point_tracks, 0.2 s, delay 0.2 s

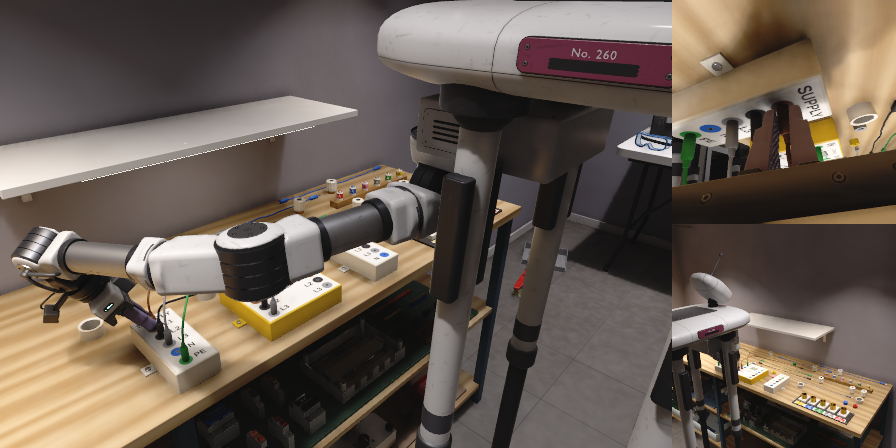R -349 179 880, 48 60 64, -56 -35 75, 12. Base. Camera 611, 0 -90 -43
0: (94.9, 286.2, 0.804)
1: (149.0, 324.1, 0.869)
2: (144.6, 315.5, 0.892)
base: (0.000, 0.000, 0.000)

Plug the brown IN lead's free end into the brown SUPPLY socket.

0: (94.8, 286.2, 0.804)
1: (150.0, 326.3, 0.863)
2: (143.5, 313.5, 0.898)
